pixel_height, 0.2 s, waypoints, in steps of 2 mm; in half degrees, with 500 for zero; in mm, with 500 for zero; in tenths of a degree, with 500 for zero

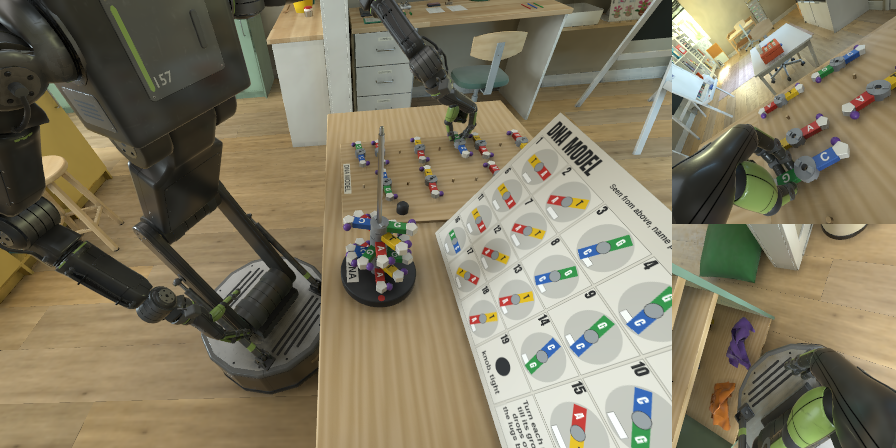R -328 762 421, 54 48 69, 12 77 -63, 96, tips 15 -12 123, 21 106 124, 4 106 125, -13 107 122, -28 104 102. L 308 475 786, 2 100 -8, -100 1 -6, 11, tips 15 -34 124, 24 -59 126, 6 -60 125, -10 -40 61, -21 -39 56. Base. Camera 1307, -6 71 70, 100 8 0

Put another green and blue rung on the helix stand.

R240312273 L458126434500503500489t502479492i498511496m500510496r500500498l500500498 B500500500
